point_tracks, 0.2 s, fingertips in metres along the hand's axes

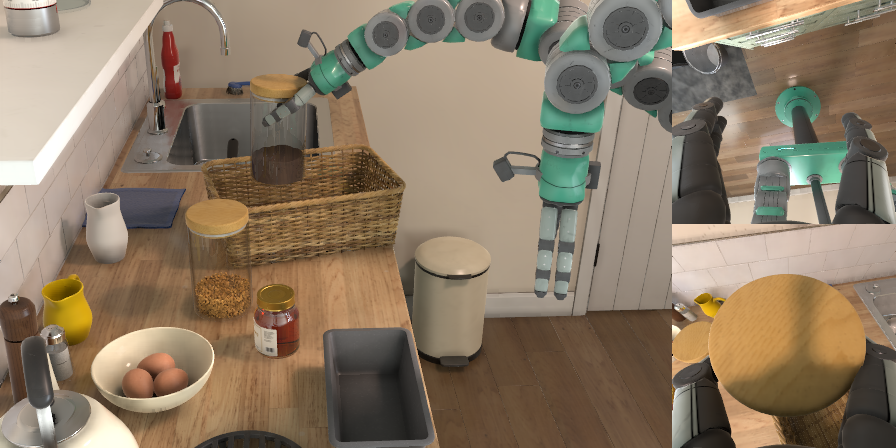R -106 -202 1415, -81 49 33, 9 -45 89, 89, tips 0 -52 146, 12 52 147, -12 56 147. L 274 42 1029, 0 89 45, 22 -44 87, 126, tips 0 75 145, 12 -74 147, -12 -74 147. Camera 745, 0 -89 -45
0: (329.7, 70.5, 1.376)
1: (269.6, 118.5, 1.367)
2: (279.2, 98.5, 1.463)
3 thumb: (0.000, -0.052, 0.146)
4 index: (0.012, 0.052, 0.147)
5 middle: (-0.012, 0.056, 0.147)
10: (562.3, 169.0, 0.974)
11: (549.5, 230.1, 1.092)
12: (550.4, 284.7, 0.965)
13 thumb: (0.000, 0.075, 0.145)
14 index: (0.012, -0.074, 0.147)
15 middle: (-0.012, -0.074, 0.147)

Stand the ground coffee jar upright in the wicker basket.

0: (317.8, 69.3, 1.402)
1: (257.5, 112.1, 1.409)
2: (271.9, 95.7, 1.492)
3 thumb: (0.000, -0.009, 0.137)
4 index: (0.012, 0.017, 0.143)
5 middle: (-0.012, 0.015, 0.143)
10: (562.2, 169.0, 0.974)
11: (549.5, 230.0, 1.092)
12: (550.4, 284.7, 0.965)
